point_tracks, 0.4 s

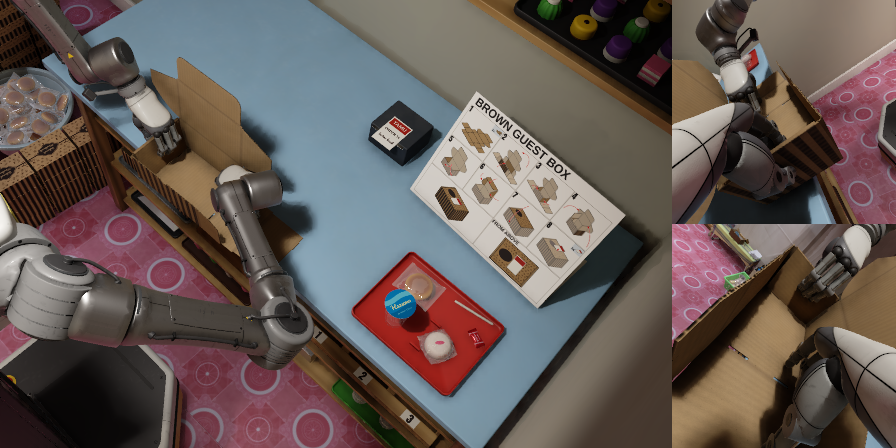R -238 -57 1634, 2 36 93, -70 -66 27, 70, tips 9 -10 132, 16 105 136, 6 47 80, -11 43 71. L -431 -188 1632, -8 50 86, -78 -57 26, 11, tips 18 -43 132, 24 -71 134, 7 -70 136, -11 -71 131. Base. Camera 2213, 8 -50 -86
0: (227.6, 178.0, 1.523)
1: (248.3, 211.4, 1.622)
2: (223.4, 187.1, 1.647)
3: (0.009, -0.010, 0.132)
4: (0.016, 0.105, 0.136)
5: (0.006, 0.047, 0.080)
6: (-0.011, 0.043, 0.071)
10: (147.6, 112.4, 1.529)
11: (150.8, 141.1, 1.636)
12: (160.0, 148.1, 1.628)
13: (0.018, -0.043, 0.132)
14: (0.024, -0.071, 0.134)
15: (0.007, -0.070, 0.136)
16: (-0.011, -0.071, 0.131)
base: (0.000, 0.000, 0.000)

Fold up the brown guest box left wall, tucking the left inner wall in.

0: (227.1, 179.2, 1.529)
1: (247.3, 212.2, 1.628)
2: (224.7, 190.3, 1.652)
3: (0.009, -0.005, 0.134)
4: (0.017, 0.101, 0.137)
5: (0.007, 0.047, 0.081)
10: (147.6, 110.8, 1.526)
11: (152.3, 140.8, 1.632)
12: (158.3, 145.4, 1.626)
13: (0.016, -0.068, 0.121)
14: (0.024, -0.064, 0.131)
15: (0.006, -0.052, 0.129)
16: (-0.011, -0.066, 0.130)
